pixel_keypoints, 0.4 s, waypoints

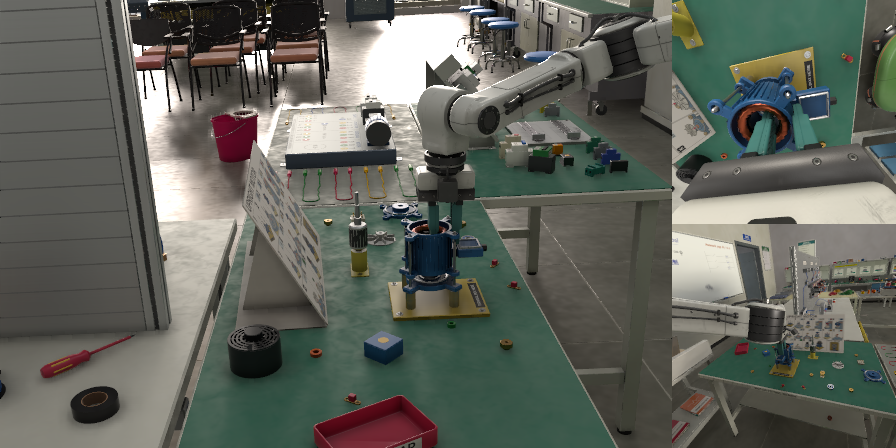R 190 21 1338, 4 93 36, 100 -4 -3, 27. Base. Camera 1369, -5 -93 -36

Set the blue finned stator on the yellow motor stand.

R608433504601529504613529505 B500500500
